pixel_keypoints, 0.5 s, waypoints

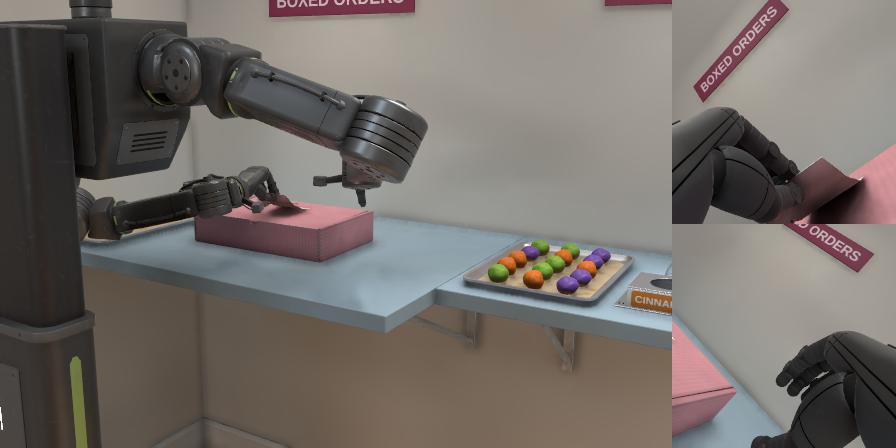R 54 -66 1481, 8 61 79, 10 -79 60, 44, tips 12 11 104, 18 67 105, 3 68 105, -11 68 102, -24 70 92. L -136 -65 1643, 41 41 82, -24 91 -34, 0, tips 14 -33 104, 19 -41 105, 4 -43 104, -10 -37 102, -23 -40 92. Base. Camera 1262, 0 -98 -22

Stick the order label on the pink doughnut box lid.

R523386500525466501528432499t500500500i500500500m500499500r500500500l500499500 L410416501436462500438446501t503489497i497507497m500505497r500500500l500500499 B500500500
